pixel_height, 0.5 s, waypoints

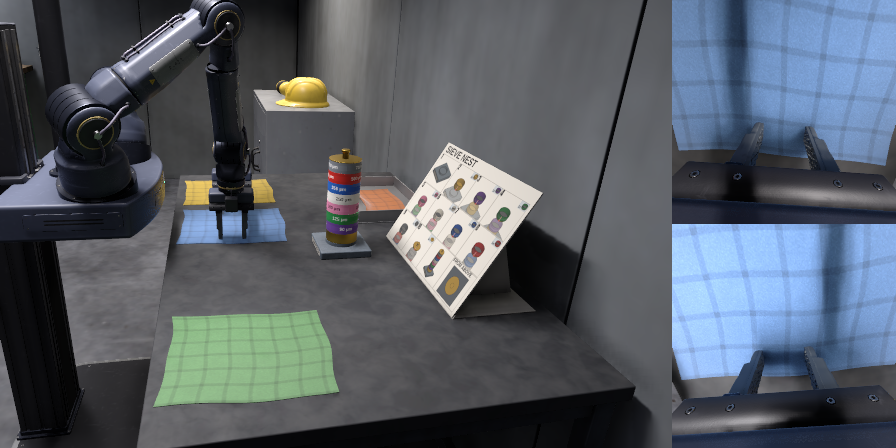R -245 537 1247, 0 100 0, 98 0 19, 49. L -278 537 1428, 0 100 0, -98 0 -18, 49. Base. Camera 552, 2 37 93, 100 -5 0

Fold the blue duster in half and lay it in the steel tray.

R231234011 L232210011
